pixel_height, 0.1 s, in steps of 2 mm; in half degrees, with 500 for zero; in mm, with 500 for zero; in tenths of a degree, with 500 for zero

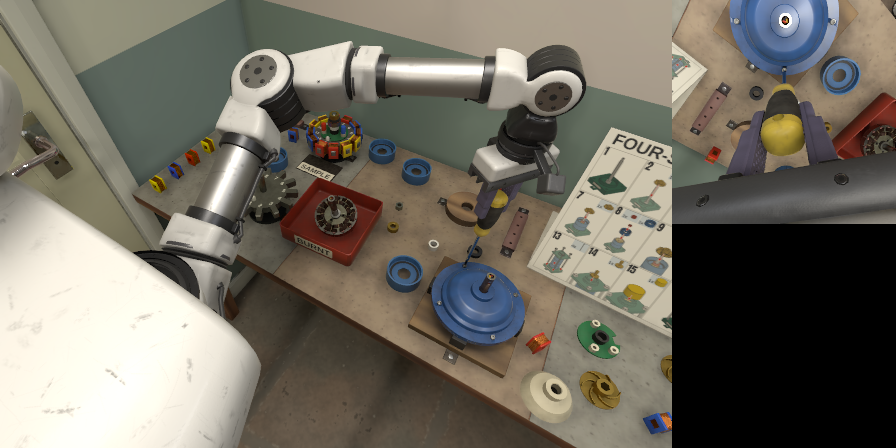R 255 468 418, -1 100 0, -94 -1 -35, 30. Base. Camera 1499, 0 77 63, 100 1 0

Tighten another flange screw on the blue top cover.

R490206515500440500490 B500500500
